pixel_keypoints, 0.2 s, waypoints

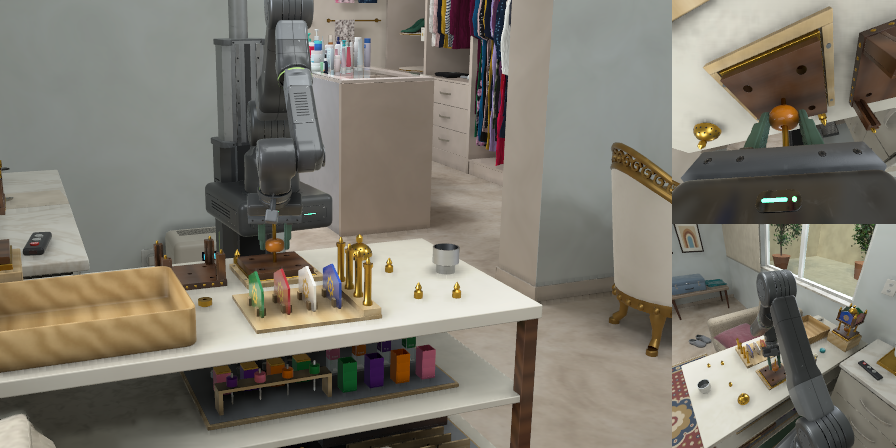R -131 41 1823, -4 76 64, -100 2 -9, 40. Base. Camera 564, 0 -97 -25

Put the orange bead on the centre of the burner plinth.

R438479504450543504427544504 B500500500
